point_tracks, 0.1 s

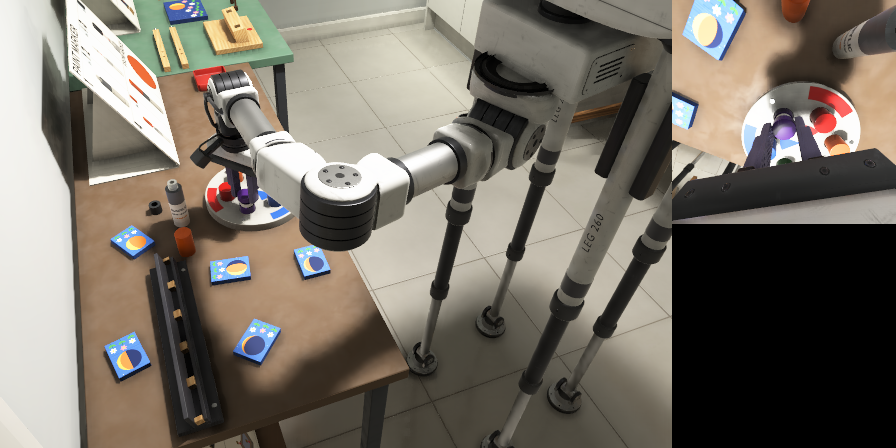R -178 -61 1085, -1 72 70, -89 -33 33, 30. Base. Camera 1534, 1 -72 -70
0: (236.8, 141.7, 1.001)
1: (254.6, 195.9, 1.077)
2: (233.2, 188.0, 1.093)
base: (0.000, 0.000, 0.000)

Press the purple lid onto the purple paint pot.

0: (237.9, 145.7, 1.007)
1: (253.2, 198.6, 1.084)
2: (236.4, 192.3, 1.097)
